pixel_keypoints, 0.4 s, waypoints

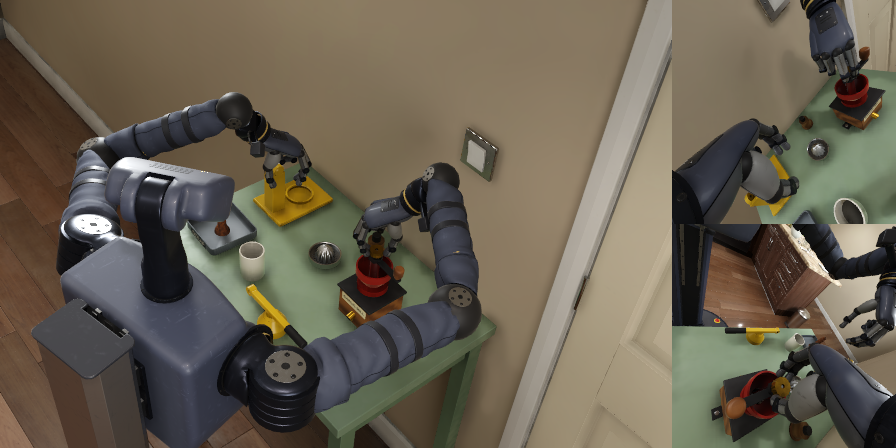R 86 54 1773, -6 73 68, -99 -14 6, 25, tips 16 27 124, 24 68 125, 6 66 125, -10 40 66, -21 39 60. L -109 -94 1836, -5 73 68, -94 20 -28, 40, tips 14 -19 124, 23 -74 125, 6 -74 125, -10 -41 66, -21 -40 59. Base. Camera 1449, 5 -73 -68

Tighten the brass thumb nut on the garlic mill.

R544473500547532505532541495t501512498i499493499m500493498r500500499l499500500 L450368500434438499463429500t500500500i500500500m500500500r500500500l500500500 B500500500
